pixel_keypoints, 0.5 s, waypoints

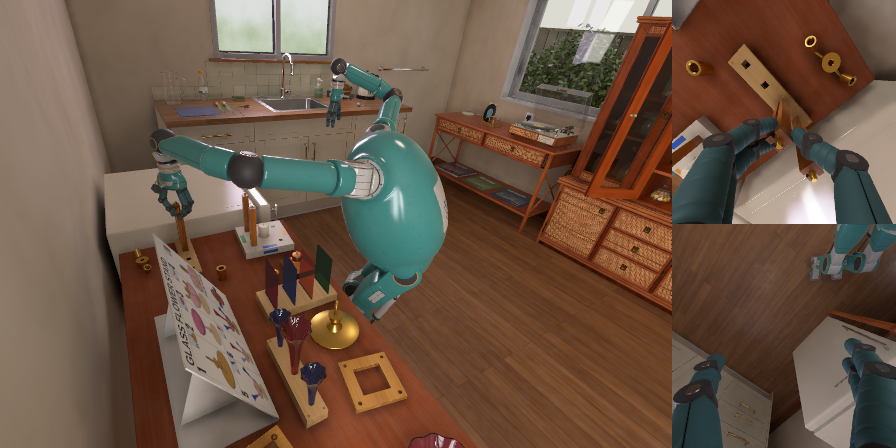R -6 -492 1633, -8 86 51, -27 47 -84, 126, tips 0 -75 146, 12 74 147, -12 74 147. L -508 -36 1101, -7 86 51, -97 -18 17, 14, tips 0 16 145, 12 -15 146, -12 -15 146. Base. Camera 737, 8 -86 -51

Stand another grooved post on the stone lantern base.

Ri500500500m500500500 L337397481341451482347453482t500488495i500510497m500510497 B500500500
